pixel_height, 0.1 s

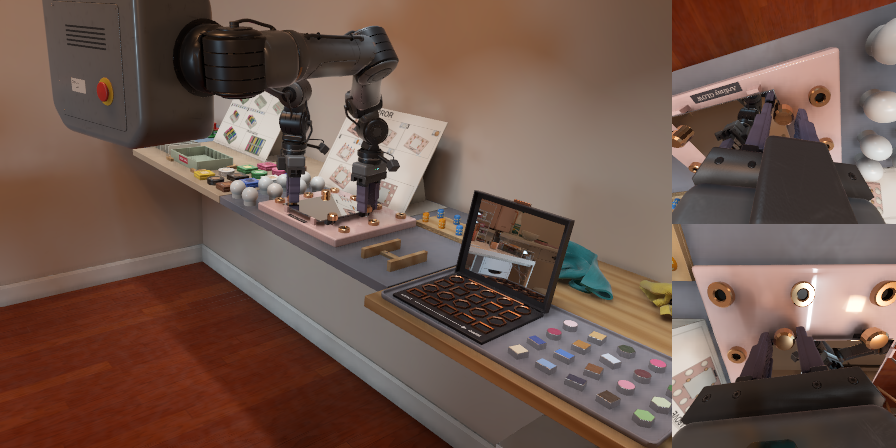R 107 485 1528, 0 100 0, -65 0 -76, 35. L -98 485 1589, 0 100 0, -23 0 97, 35. Base. Camera 543, 2 33 94, 100 -5 0

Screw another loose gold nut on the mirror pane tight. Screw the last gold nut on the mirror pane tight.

R366205058500449500500 L292195058500448500500 B500500500
